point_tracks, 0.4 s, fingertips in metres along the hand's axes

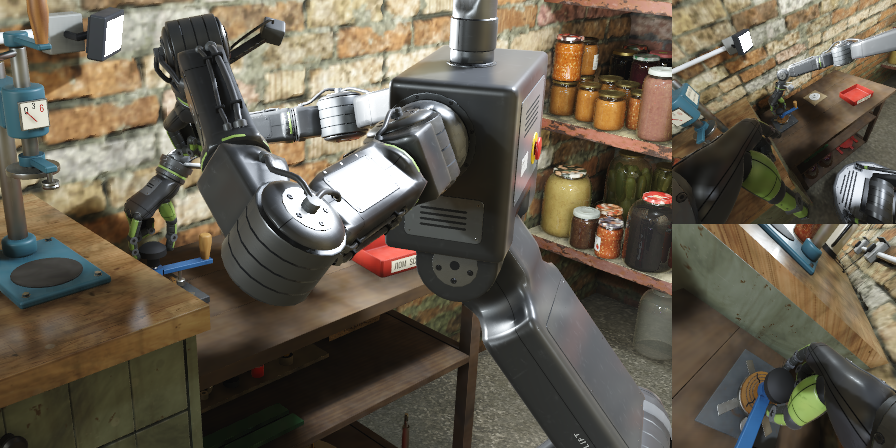R -349 48 1605, 0 92 38, -77 24 -59, 34, tips 16 13 124, 16 82 126, 7 44 65, -9 40 58, -22 40 53. L -141 -77 1112, 27 82 51, 49 34 -80, 72, tips 15 12 123, 15 -106 124, 6 -44 74, -10 -40 66, -21 -39 60. Base. Camera 750, 1 -93 -37
0: (146.7, 188.8, 1.559)
1: (164.5, 244.3, 1.621)
2: (138.9, 251.6, 1.589)
3 thumb: (0.016, 0.013, 0.124)
4 index: (0.016, 0.082, 0.126)
5 middle: (0.007, 0.044, 0.065)
6 ring: (-0.009, 0.040, 0.058)
7 little: (-0.022, 0.040, 0.053)
10: (196.3, 83.0, 1.052)
11: (242.5, 174.9, 1.076)
12: (215.4, 155.5, 1.149)
13 thumb: (0.015, 0.012, 0.123)
14 index: (0.015, -0.106, 0.124)
15 middle: (0.006, -0.044, 0.074)
16 ring: (-0.010, -0.040, 0.066)
17 little: (-0.021, -0.039, 0.060)
base: (0.000, 0.000, 0.000)

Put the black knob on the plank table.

0: (147.2, 188.7, 1.558)
1: (167.3, 247.6, 1.606)
2: (136.8, 248.9, 1.599)
3 thumb: (0.016, 0.011, 0.124)
4 index: (0.016, 0.083, 0.126)
5 middle: (0.007, 0.044, 0.070)
6 ring: (-0.009, 0.040, 0.061)
7 little: (-0.022, 0.040, 0.056)
10: (196.6, 83.2, 1.051)
11: (242.8, 175.2, 1.075)
12: (215.6, 155.7, 1.149)
14 index: (0.016, -0.106, 0.124)
15 middle: (0.006, -0.044, 0.075)
base: (0.000, 0.000, 0.001)
